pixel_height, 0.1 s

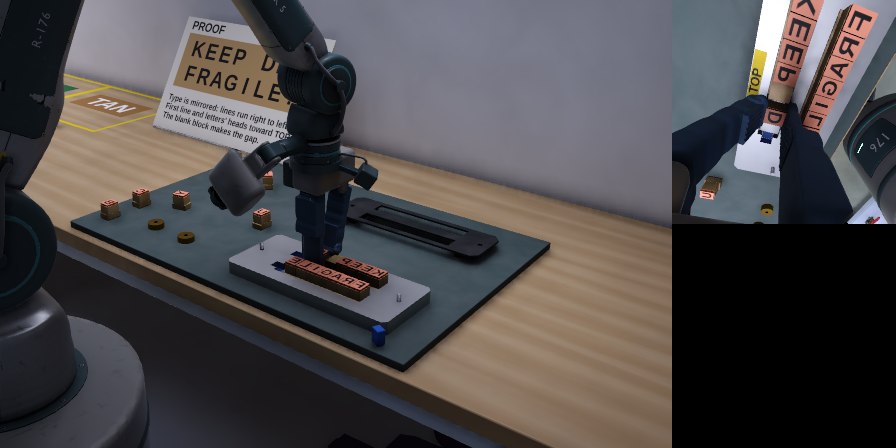R -22 478 945, 0 100 0, -61 0 -79, 20. Base. Camera 523, 1 41 91, 100 -1 0

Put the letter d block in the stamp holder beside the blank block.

R314257043500500500515 B500500500
